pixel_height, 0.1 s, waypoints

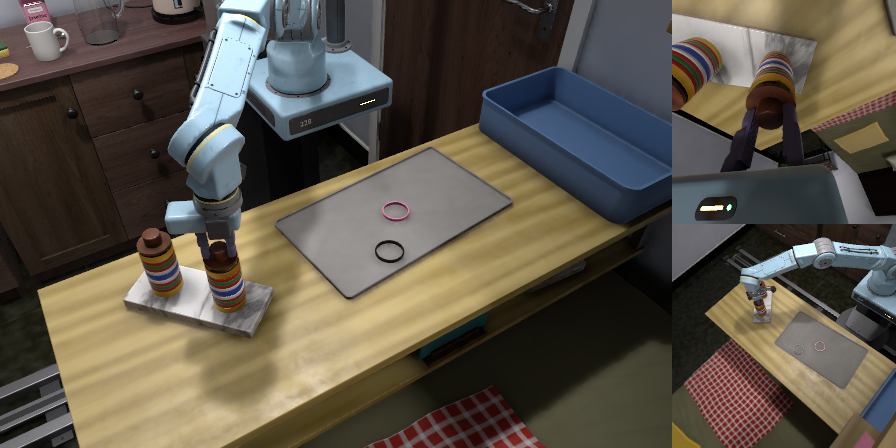R -179 626 626, 0 100 -1, 100 0 8, 28. Base. Camera 775, -1 68 74, 100 2 0

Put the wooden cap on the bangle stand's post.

R225252146501557499490 B500500500
